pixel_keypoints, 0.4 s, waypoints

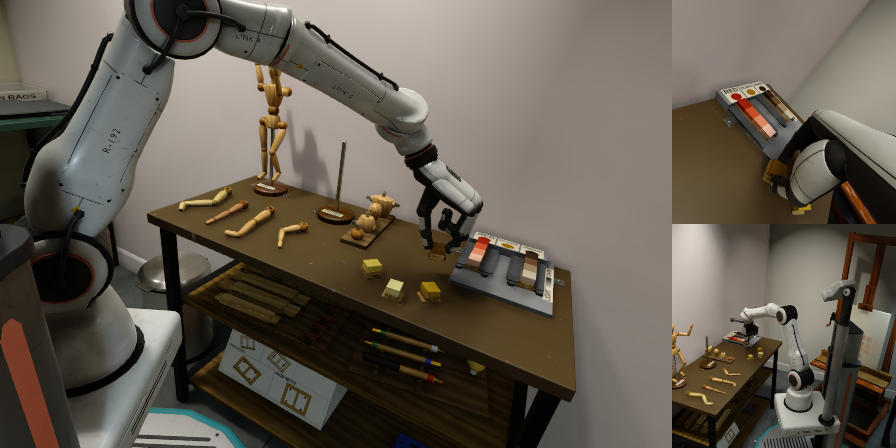R 228 43 832, -11 89 44, 97 19 -14, 10, tips 21 42 176, 23 85 178, 10 62 93, -14 59 82, -31 58 75. Base. Camera 450, 11 -90 -43

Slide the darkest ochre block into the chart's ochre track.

R664467471643542473653546471t502523493i503479492m500500497r499502497l500501497 B500500500
